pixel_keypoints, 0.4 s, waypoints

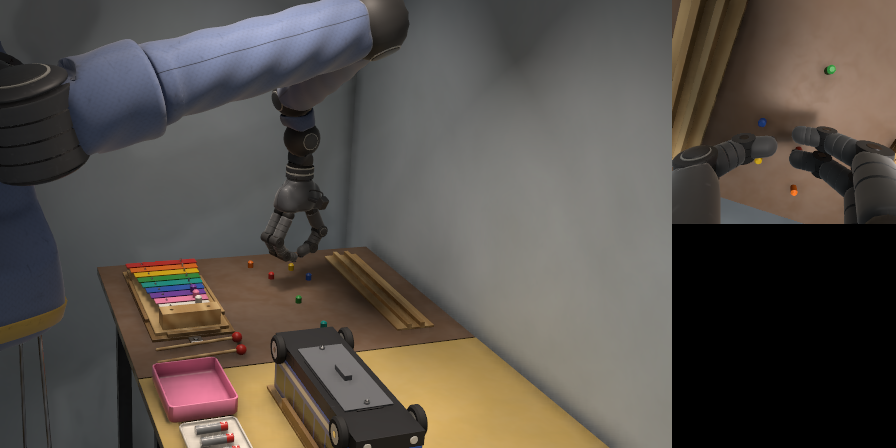R -90 72 1921, -7 95 29, -75 14 -65, 14, tips 0 -19 158, 15 18 160, -15 17 160. Base. Camera 719, 6 -95 -31

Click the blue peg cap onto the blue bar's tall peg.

R473480515475555514466559516t500499500i500500500m500500500 B500500500
